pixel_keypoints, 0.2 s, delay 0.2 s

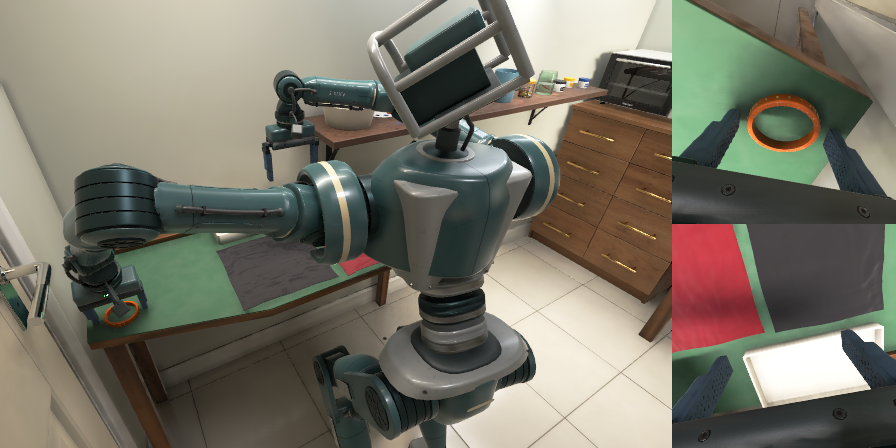R -112 -136 945, -2 84 55, -87 25 -42, 110. L -474 190 810, -17 65 74, -86 26 -43, 84. Base. Camera 1374, 2 -83 -55

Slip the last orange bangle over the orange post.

L269583500260639502308616498 B500500500
